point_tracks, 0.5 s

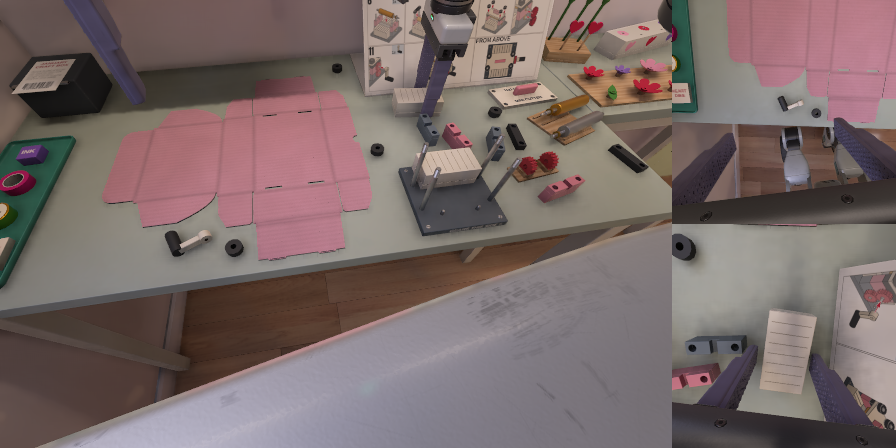R 186 -265 604, 0 54 84, -4 -84 54, 68. L -244 -102 236, 0 54 84, 94 -28 18, 128. Base. Head -20 57. Camera 387, 0 -54 -84
0: (439.9, 36.7, 0.503)
1: (426.9, 111.4, 0.580)
2: (418.3, 86.5, 0.628)
10: (-179.0, -129.9, 0.135)
11: (136.0, 82.6, 0.249)
12: (-66.6, 118.7, 0.222)
base: (0.000, 0.000, 0.000)
head: (-0.340, 0.995)

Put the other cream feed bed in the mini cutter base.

0: (440.0, 36.5, 0.503)
1: (425.6, 107.2, 0.587)
2: (419.6, 89.8, 0.620)
10: (-178.8, -129.6, 0.135)
11: (136.0, 82.7, 0.249)
12: (-66.5, 118.8, 0.222)
